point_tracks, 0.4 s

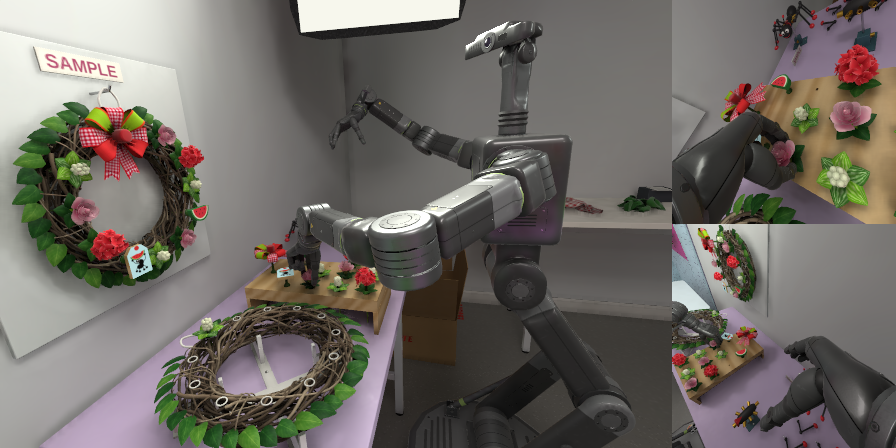R 48 -315 1206, 13 97 -22, -99 11 -12, 96, tips 15 -12 123, 21 106 124, 4 106 125, -13 107 122, -28 104 102. L -70 150 864, 7 96 28, 46 22 -86, 22, tips 15 -27 124, 24 -65 126, 6 -63 125, -10 -40 63, -21 -40 57. Base. Camera 404, -7 -96 -27
0: (343.2, 114.1, 1.233)
1: (362.1, 140.5, 1.213)
2: (332.7, 142.8, 1.199)
3: (0.015, -0.012, 0.123)
4: (0.021, 0.106, 0.124)
5: (0.004, 0.106, 0.125)
6: (-0.013, 0.107, 0.122)
7: (-0.028, 0.104, 0.102)
10: (305.7, 236.2, 0.831)
11: (312.9, 279.9, 0.846)
12: (306.9, 274.4, 0.882)
13: (0.015, -0.027, 0.124)
14: (0.024, -0.065, 0.126)
15: (0.006, -0.063, 0.125)
16: (-0.010, -0.040, 0.063)
17: (-0.021, -0.040, 0.057)
base: (0.000, 0.000, 0.000)

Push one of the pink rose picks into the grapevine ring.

0: (343.2, 114.1, 1.232)
1: (362.1, 140.5, 1.213)
2: (332.7, 142.8, 1.199)
10: (303.9, 217.0, 0.817)
11: (310.1, 260.9, 0.839)
12: (306.4, 257.9, 0.861)
13: (0.015, -0.032, 0.123)
14: (0.023, -0.061, 0.125)
15: (0.006, -0.059, 0.124)
16: (-0.010, -0.041, 0.060)
17: (-0.021, -0.041, 0.054)
